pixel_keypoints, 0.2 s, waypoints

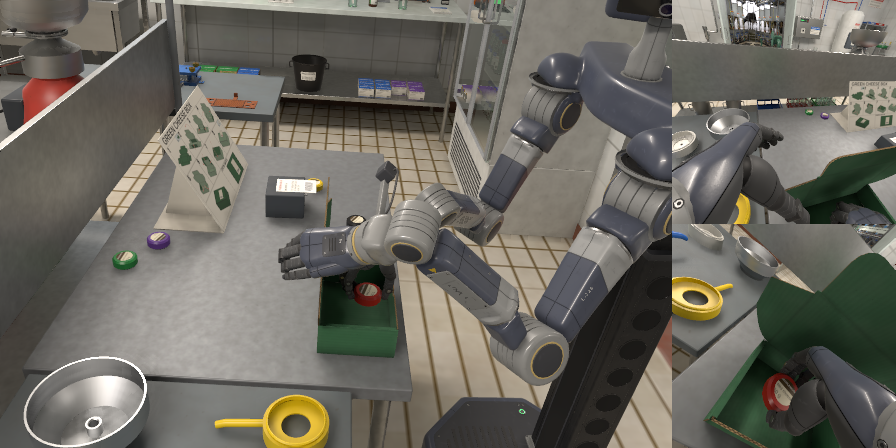R 66 142 1152, -5 85 53, -100 -6 -1, 52, tips 16 13 125, 21 80 125, 4 81 125, -12 75 122, -27 77 109. L -24 51 947, -7 28 96, 100 3 7, 96, tips 15 12 123, 21 -106 124, 4 -106 125, -12 -107 121, -28 -104 102. Base. Camera 840, 6 -85 -53

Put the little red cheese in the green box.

R536533493544606493516604493t500509499i500495499m500497500r500500500l500501500 L489516500t500500500i499500500m501500500r500500500l500500500 B500500500
